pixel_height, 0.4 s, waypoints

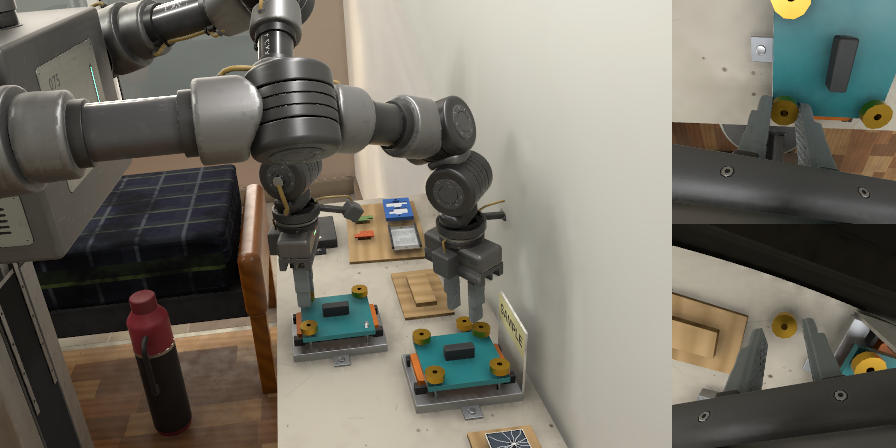R 150 551 808, 5 100 4, 59 1 -81, 34. L -91 534 848, 0 100 0, -9 0 -100, 23. Camera 592, -4 44 90, 100 8 0

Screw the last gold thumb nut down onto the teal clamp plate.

R464319016500500500500 L305292057500500500477
